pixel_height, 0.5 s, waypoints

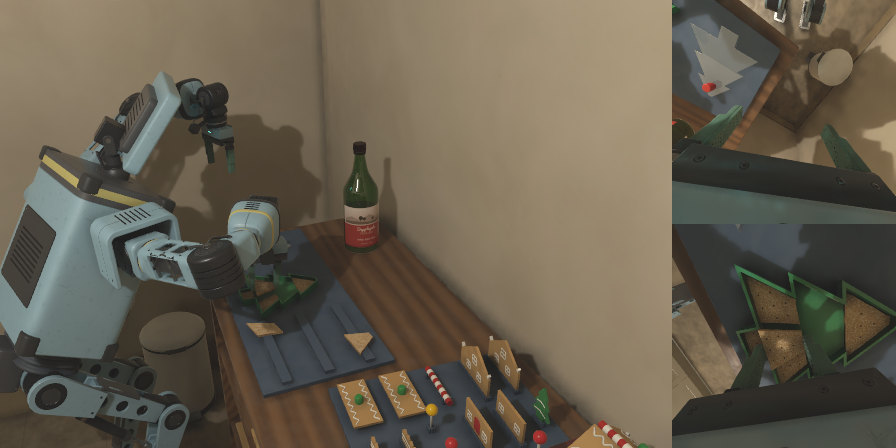R -214 803 1326, -7 100 -3, 94 8 34, 53. L -372 610 1715, 0 100 0, -65 0 76, 110. Base. Camera 855, -1 43 90, 100 3 0

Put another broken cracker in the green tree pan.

R264288035502500500498 L220163245
